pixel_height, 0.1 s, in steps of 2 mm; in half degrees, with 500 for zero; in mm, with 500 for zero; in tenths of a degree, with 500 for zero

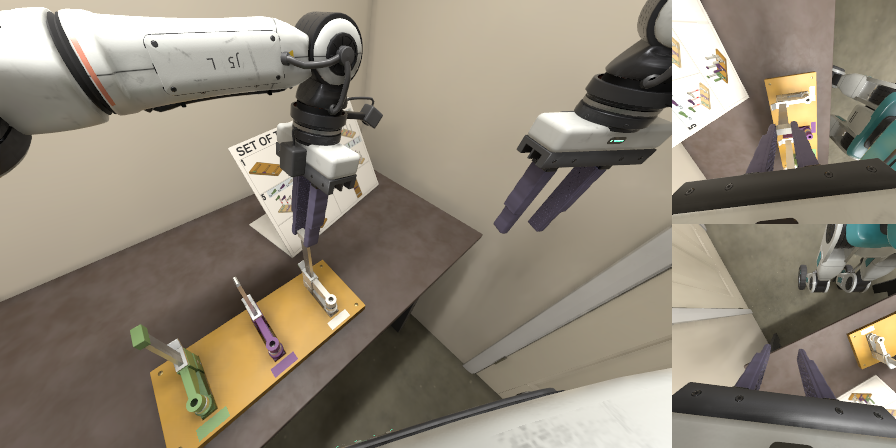R 301 269 264, 0 100 0, -100 0 -8, 50. L -54 301 271, -17 98 -14, 64 0 -77, 26. Base. Camera 1337, 0 72 70, 100 0 0

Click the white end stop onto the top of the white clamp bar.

L304234515500500500474 B500500500
